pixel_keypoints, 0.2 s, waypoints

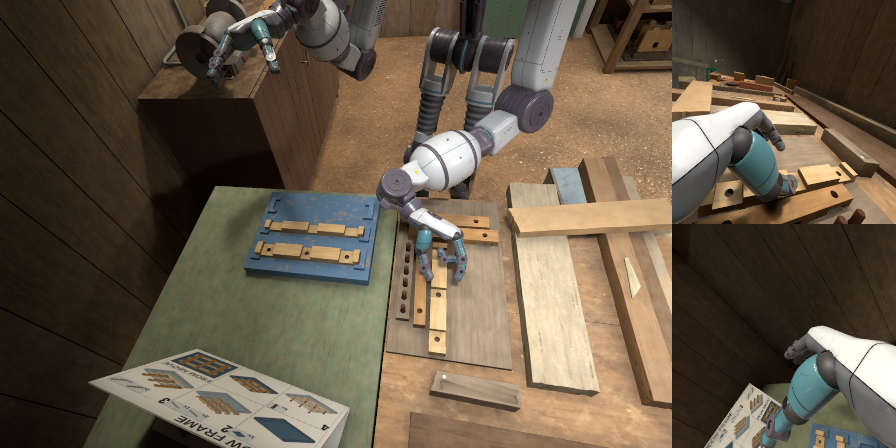R -205 -339 807, 2 95 -31, -99 6 14, 119, tips 21 -14 152, 30 130 154, 6 130 154. L 266 122 898, 8 99 6, -92 5 39, 28, tips 21 -24 153, 22 -92 155, 9 -54 93. Camera 892, -13 -60 -79

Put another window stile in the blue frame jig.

R411208500437266500378277499t500500500i500500500m500500500 L602500501597572499614572503t500500500i500501500m500500500
